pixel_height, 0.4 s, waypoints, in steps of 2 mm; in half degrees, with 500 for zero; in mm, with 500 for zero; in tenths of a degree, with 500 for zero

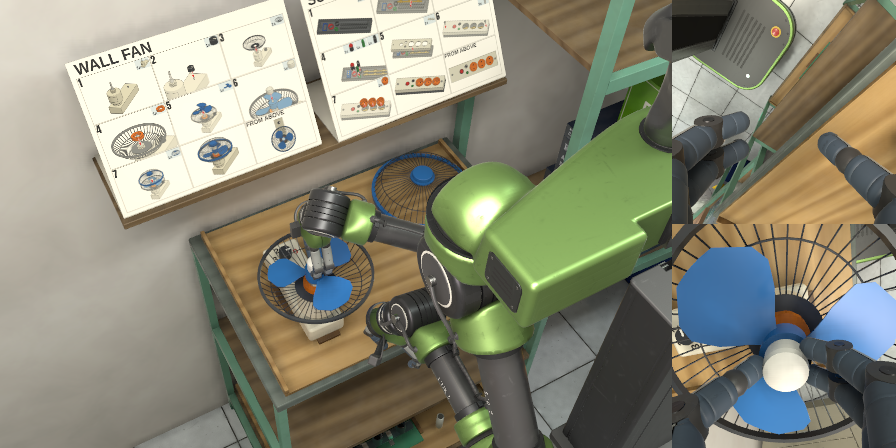R -58 1285 975, 0 100 -1, 37 -1 -93, 26, tips 0 -22 145, 12 20 147, -12 22 146. L 104 1356 811, 19 98 11, -85 11 51, 51, tips 0 35 146, 12 -34 147, -12 -34 146. Base. Camera 2354, -1 77 64, 100 1 0

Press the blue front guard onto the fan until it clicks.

R315260535501605500483t500514495i500490497m500489497 L398349499500500500501t500500500i500500500m500500500 B500500500
